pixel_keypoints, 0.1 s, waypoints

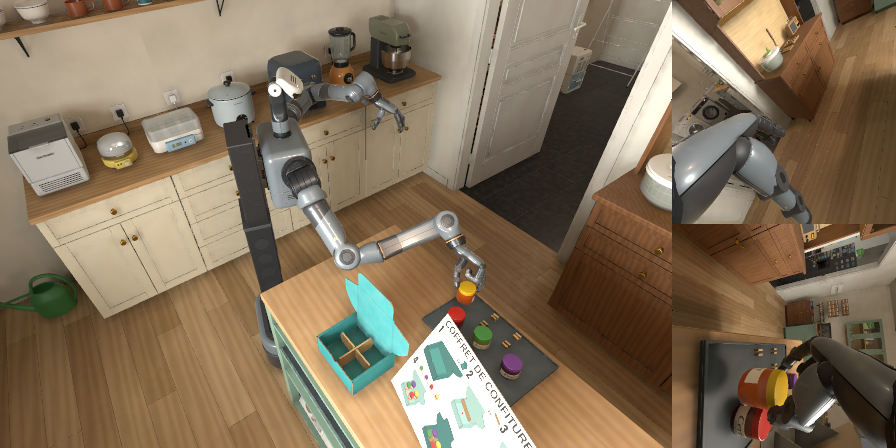R 430 203 1312, -16 99 7, 93 17 -33, 30, tips 15 14 123, 26 77 125, 6 44 67, -13 40 59. L 226 -423 1767, 4 74 67, -100 -1 7, 96, tips 17 13 121, 29 -106 124, 6 -107 125, -18 -107 121. Base. Camera 1162, -5 -75 -66

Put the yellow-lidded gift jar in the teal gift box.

R624526479616583473628584478t505524496i498476494m500500499r500500499 L551316500537355500564355500t500500501i500500500m500500500r500501500 B500500499
